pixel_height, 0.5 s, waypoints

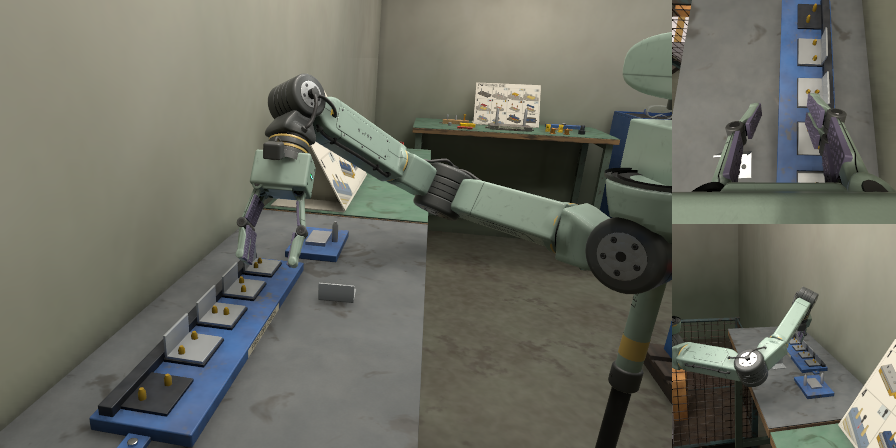R -85 267 662, -11 81 -57, -99 -1 17, 58. Camera 364, 1 32 95, 100 -3 0

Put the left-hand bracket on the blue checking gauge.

R330251084498496499515
